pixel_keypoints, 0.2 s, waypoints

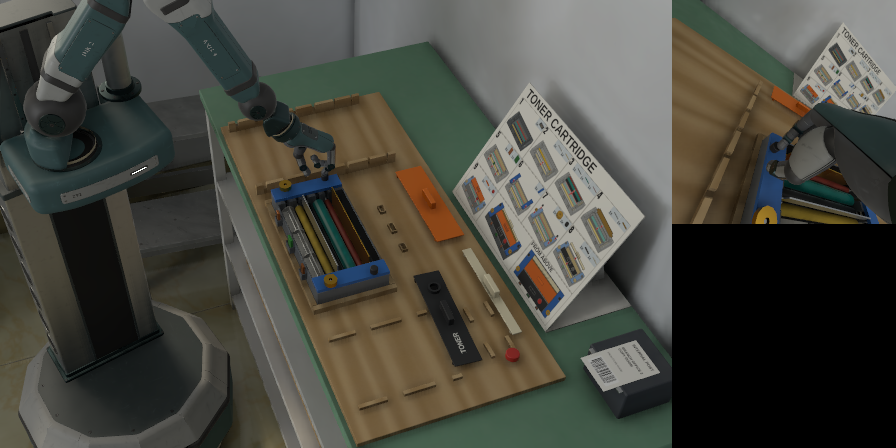R -42 -115 1943, 0 68 73, 100 -4 4, 11, tips 16 28 124, 16 65 125, 7 43 74. Base. Camera 1386, 0 -71 -71

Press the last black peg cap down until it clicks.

R479359502470423502488422502t500500500i499501500m500500500 B500500500
